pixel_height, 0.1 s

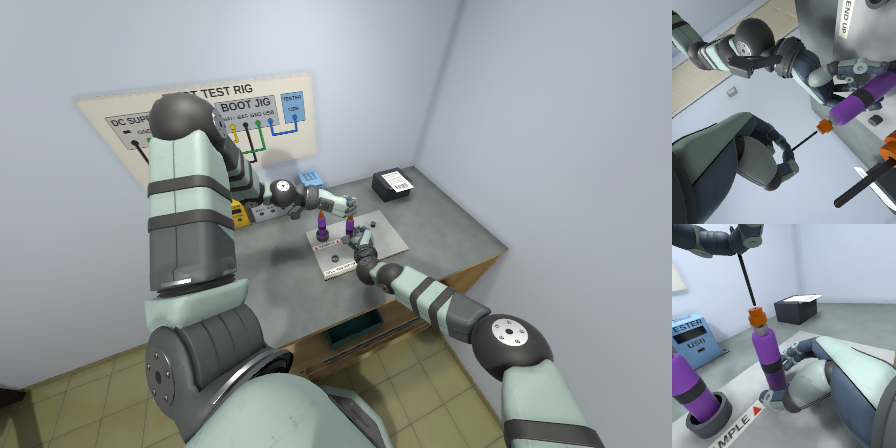R 47 568 472, -59 51 63, 72 -1 69, 40, tips 13 13 104, 20 65 105, 5 66 105, -8 34 55. L 49 431 476, 68 33 66, -69 -2 72, 0, tips 14 -32 91, 16 -43 92, 5 -38 55, -9 -35 49. Base. Head 39 47. Camera 611, 0 74 67, 100 0 0

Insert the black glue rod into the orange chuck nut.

R349234043500500500501t500500500i500500500m500500500r500500500 L352202178500500500501t501497499i501504497m500500500r500500501 B500500500 E499500
